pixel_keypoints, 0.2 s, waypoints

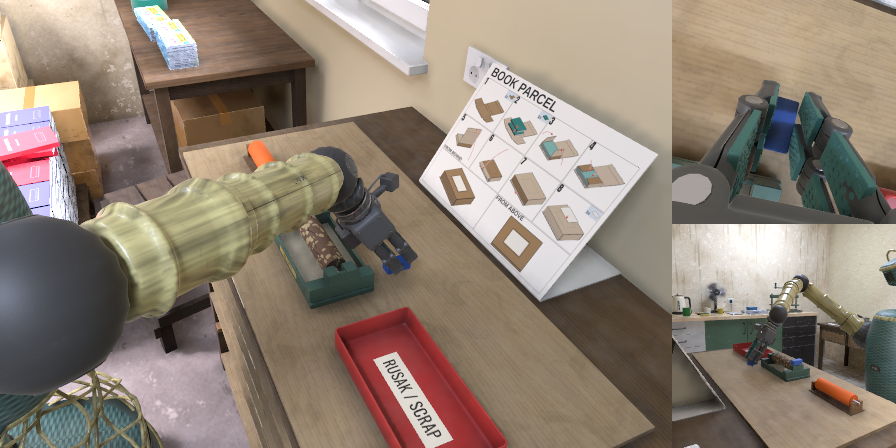R 106 52 940, 51 53 68, 39 56 -73, 21. Camera 675, 1 -80 -60

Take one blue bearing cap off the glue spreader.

R526497509554543504563558512
